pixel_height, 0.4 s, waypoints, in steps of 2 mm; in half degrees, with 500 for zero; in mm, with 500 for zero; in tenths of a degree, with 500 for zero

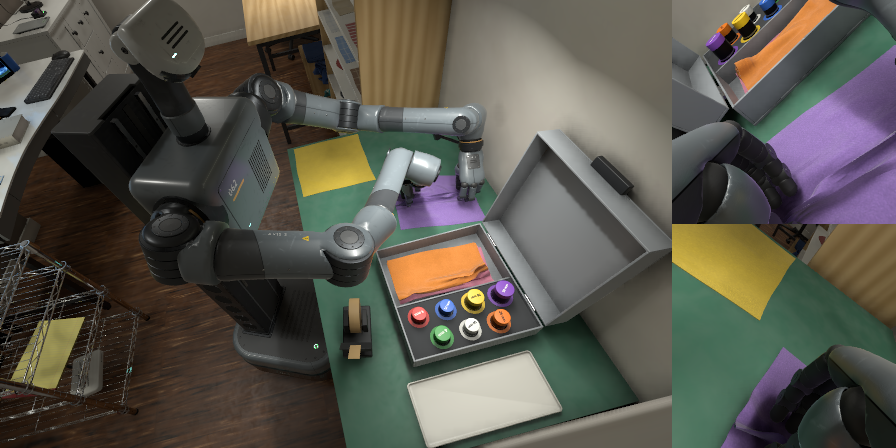R 114 813 670, 1 99 -11, -7 12 99, 18, tips 17 30 124, 25 64 125, 6 65 125, -13 40 67. L 276 813 680, -1 99 11, -7 -11 99, 22, tips 17 -28 123, 25 -66 124, 6 -66 124, -13 -40 67. Base. Camera 1599, -11 80 59, 99 13 0

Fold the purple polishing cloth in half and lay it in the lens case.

R406199389497501499501t500499500i500500500m500500500r500500500 L460192389503501500501t500500500i500500500m500500500r500500500 B500500500
